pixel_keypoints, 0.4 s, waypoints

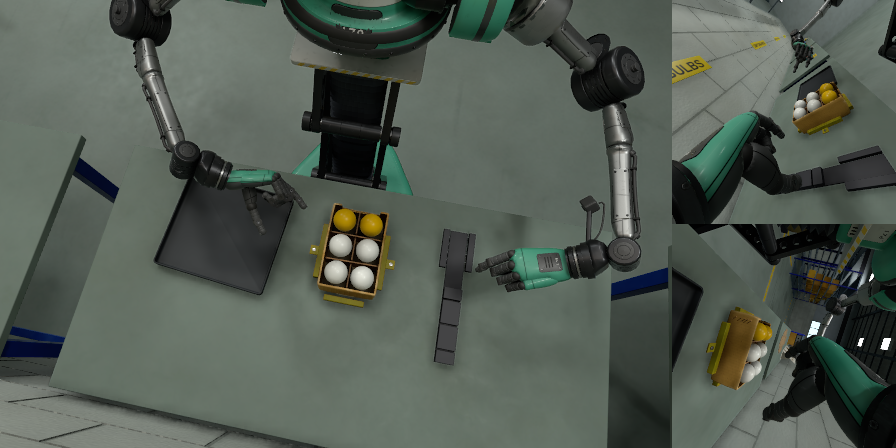R -113 -17 952, 49 84 24, 83 -53 17, 59, tips 15 -4 125, 15 97 126, 6 44 75, -10 40 66, -22 39 60. L 326 91 918, -37 30 88, 93 6 37, 43, tips 15 -7 124, 15 -86 126, 7 -44 74, -10 -40 66, -21 -39 59. Base. Camera 1941, -1 -29 -96

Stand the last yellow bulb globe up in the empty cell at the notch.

R381416469398507470428479469t500500500i500500500m500500499l500500500 L704544500t500500500i499500500m500500500r500500500l500500500 B500500500
